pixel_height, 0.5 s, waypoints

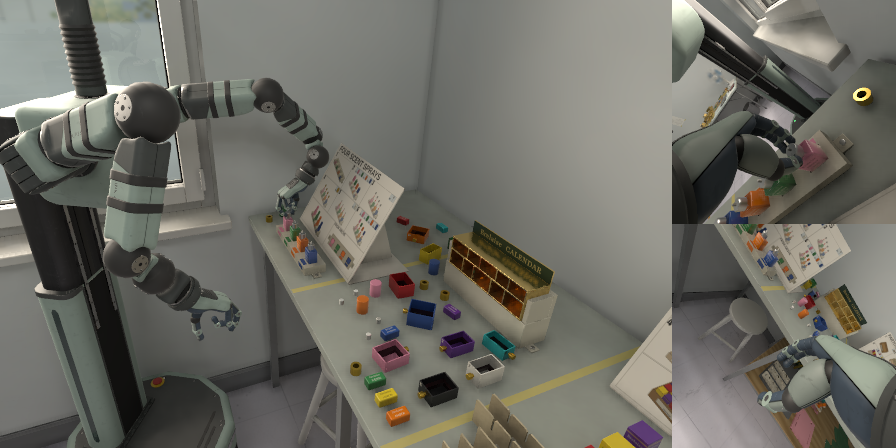R -231 608 704, 0 100 -1, 82 1 57, 48, tips 13 9 105, 20 69 105, 6 70 105, -8 33 55. L -139 623 1285, -1 100 0, 89 1 46, 14, tips 13 -26 104, 20 -54 106, 5 -51 104, -9 -36 47. Base. Camera 708, 1 46 89, 100 -2 0

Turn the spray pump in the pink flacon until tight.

R215328100500500500501t500500500i500499500m500500500r500500500 L287211085500421500512t500506500i500494499m500493500r500501504 B500500500
